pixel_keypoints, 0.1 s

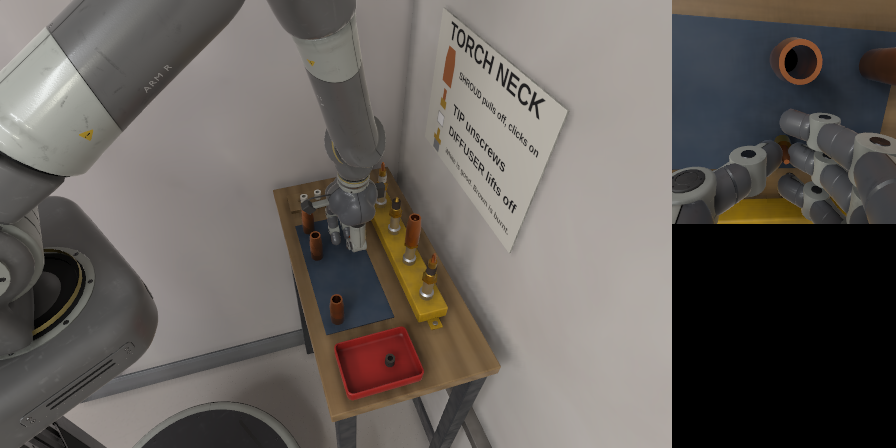R 31 29 944, 0 61 79, -27 -76 59, 3, tips 0 -13 175, 30 5 176, 0 13 179, -30 6 176. Base. Camera 1611, -3 -69 -73

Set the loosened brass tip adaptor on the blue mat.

R515468504515524506512516502t500505498i500500500m500490496r500501500 B500500500
